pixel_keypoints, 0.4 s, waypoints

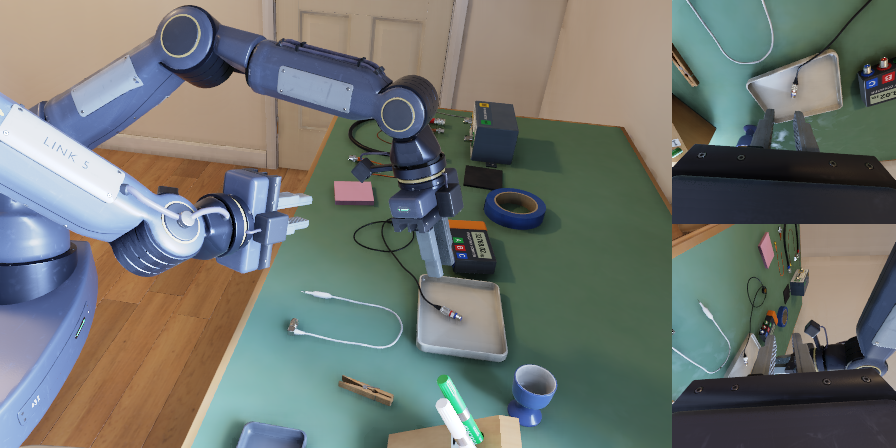R -48 -17 736, 56 -12 82, 16 -96 -25, 21. L 145 53 795, 25 90 35, 58 -43 69, 24. Camera 586, 4 -83 -56

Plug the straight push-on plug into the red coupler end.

done
